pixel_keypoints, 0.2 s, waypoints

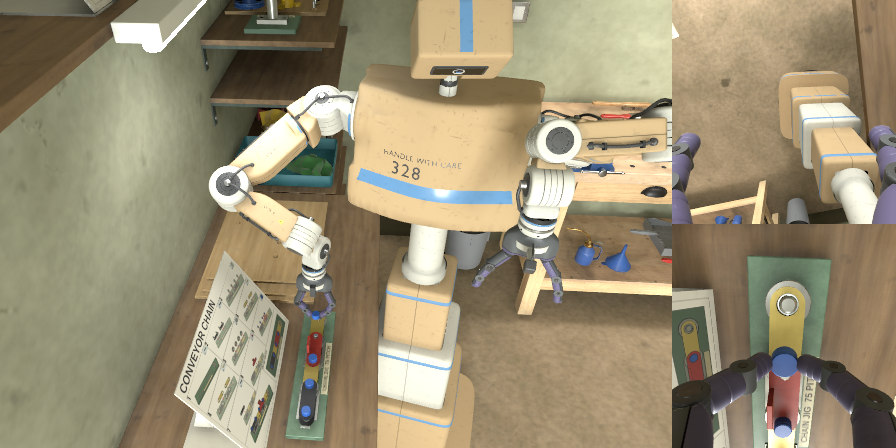R -54 237 1402, 0 78 63, 100 4 -6, 17, tips 0 -17 146, 0 17 146. L 343 122 990, 1 78 63, -96 -17 23, 126, tips 0 75 146, 0 -74 147. Base. Camera 1160, 0 -78 -63

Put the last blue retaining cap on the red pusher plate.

R478598484475644484484646485t500504499i500492498 L693523500640583500718606500 B500500500
